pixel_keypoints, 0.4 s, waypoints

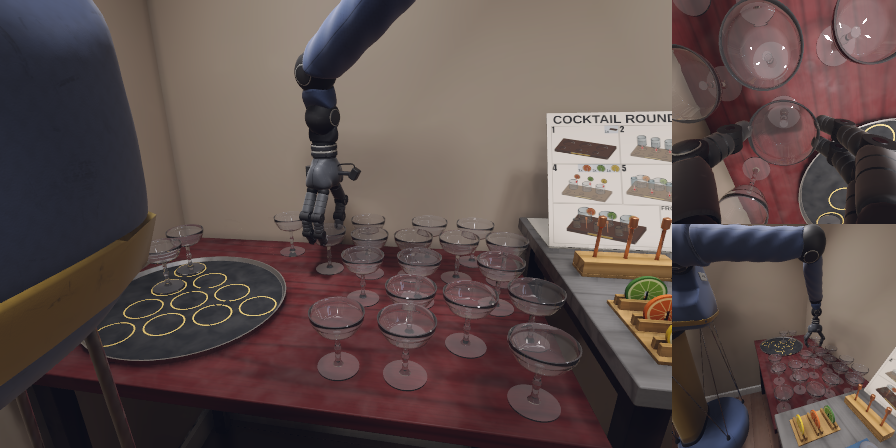R -19 13 956, 4 94 34, -48 32 -82, 80, tips 0 -53 177, 15 49 178, -15 49 178. Camera 446, -3 -94 -34

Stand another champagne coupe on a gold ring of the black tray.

R474399474485467472469483479t500511499i500491499m500491499
